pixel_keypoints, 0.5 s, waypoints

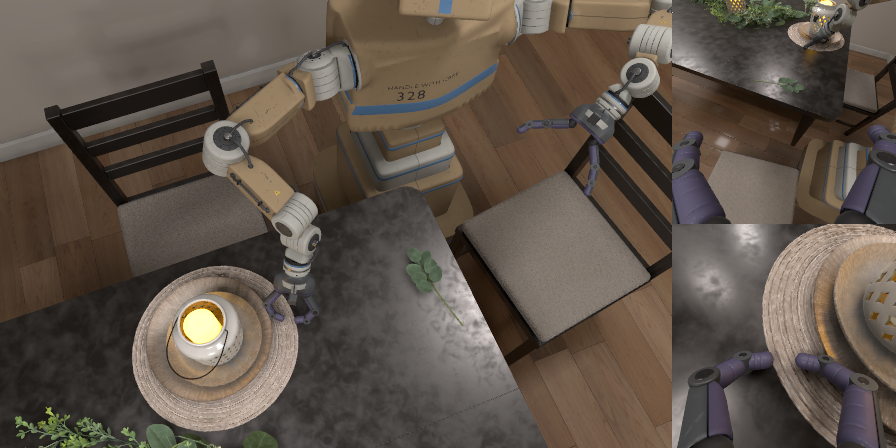R -109 229 1311, -15 86 49, -99 -15 -3, 22, tips 0 -19 129, 0 20 131. L 464 -131 1216, -62 69 36, -67 -71 20, 126, tips 0 97 130, 0 -96 132. Camera 1294, 0 -41 -91

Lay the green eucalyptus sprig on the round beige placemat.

R446583493451647493431644493t500503499i500507502 L755346500688376499735443500t500500500i500500500
